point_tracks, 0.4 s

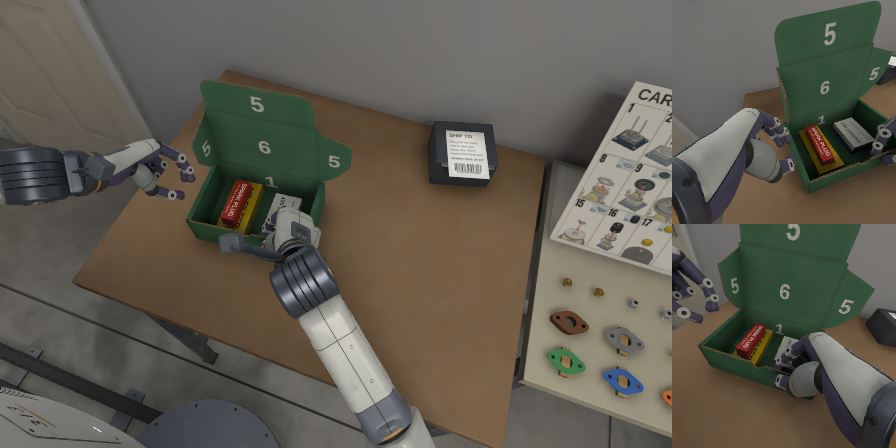R -117 29 730, -47 27 84, 26 -87 42, 0, tips 17 39 125, 26 54 125, 4 53 125, -10 43 56, -22 42 51. L -270 -67 728, 47 46 75, -22 89 -40, 20, tips 16 -31 123, 23 -64 124, 6 -67 124, -10 -40 65, -21 -40 59. Camera 1513, 1 -49 -87
0: (295.0, 220.9, 0.629)
1: (266.3, 244.4, 0.725)
2: (270.0, 234.3, 0.734)
3: (0.017, 0.039, 0.125)
4: (0.026, 0.054, 0.125)
5: (0.004, 0.053, 0.125)
6: (-0.010, 0.043, 0.056)
7: (-0.022, 0.042, 0.051)
10: (121.7, 143.5, 0.637)
11: (176.4, 194.5, 0.720)
12: (184.8, 175.3, 0.735)
13: (0.016, -0.031, 0.123)
14: (0.023, -0.064, 0.124)
15: (0.006, -0.067, 0.124)
16: (-0.010, -0.040, 0.065)
17: (-0.021, -0.040, 0.059)

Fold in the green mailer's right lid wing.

0: (300.8, 214.5, 0.599)
1: (265.9, 248.4, 0.688)
2: (276.2, 221.1, 0.710)
3: (0.016, 0.022, 0.124)
4: (0.026, 0.069, 0.125)
5: (0.005, 0.070, 0.125)
6: (-0.010, 0.040, 0.061)
7: (-0.022, 0.040, 0.055)
10: (156.3, 168.0, 0.640)
11: (203.7, 225.6, 0.704)
12: (213.6, 209.1, 0.724)
13: (0.015, -0.032, 0.124)
14: (0.023, -0.063, 0.125)
15: (0.006, -0.064, 0.125)
16: (-0.010, -0.040, 0.066)
